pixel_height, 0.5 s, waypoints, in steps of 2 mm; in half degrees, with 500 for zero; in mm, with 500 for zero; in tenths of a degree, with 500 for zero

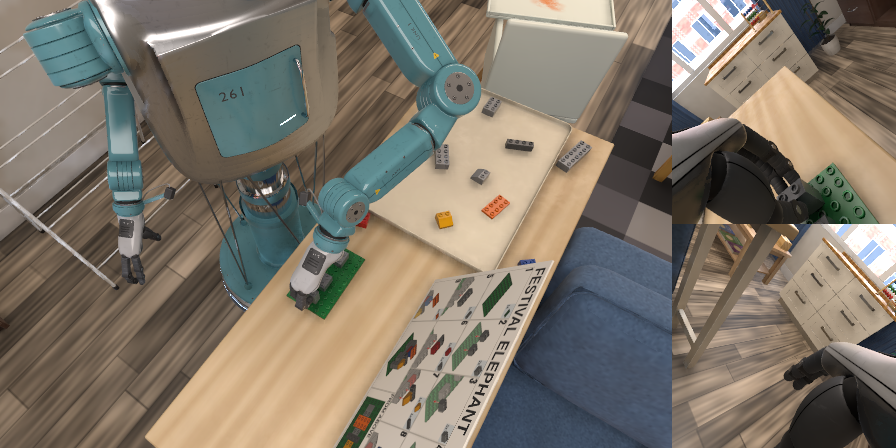R -483 963 488, 0 100 0, -17 0 -98, 96, tips 15 -12 123, 21 106 124, 4 106 125. L -75 833 344, -2 100 0, 51 1 86, 15, tips 15 -31 125, 23 -60 126, 6 -61 125. Base. Camera 1658, -2 86 51, 100 3 0

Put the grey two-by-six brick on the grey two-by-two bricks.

R147257347t500500500i500500500m500500500 L307280437500500500514t500506500i500492500m500492501
